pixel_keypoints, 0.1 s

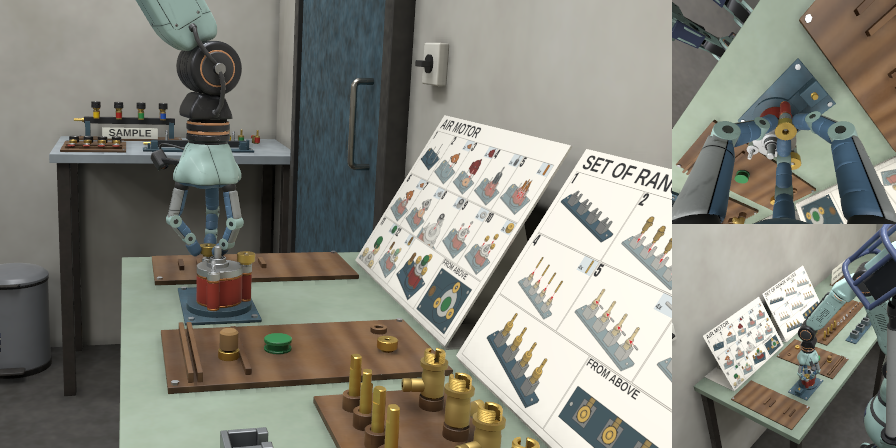R -185 31 1142, -4 98 21, 86 -7 50, 21, tips 0 -16 146, 17 10 146, -16 10 146. Base. Camera 364, 4 -98 -22

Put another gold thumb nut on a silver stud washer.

R372408500357533499385530501t500498500i502500500m499502500 B500500500
